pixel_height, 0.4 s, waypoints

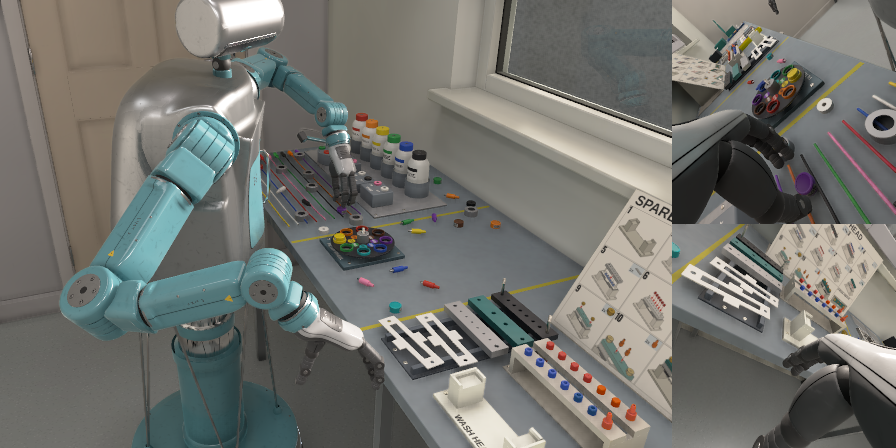R 11 666 779, 0 100 0, 100 0 1, 96, tips 15 -12 123, 23 106 124, 6 106 125. L 23 681 1513, 0 100 0, -43 0 90, 43, tips 15 -18 125, 24 -76 126, 6 -76 125. Base. Camera 725, 1 45 89, 100 -1 0

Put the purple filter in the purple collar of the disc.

R337377059 L340205020500500500483t500491500i500510500m500508500 B500500500
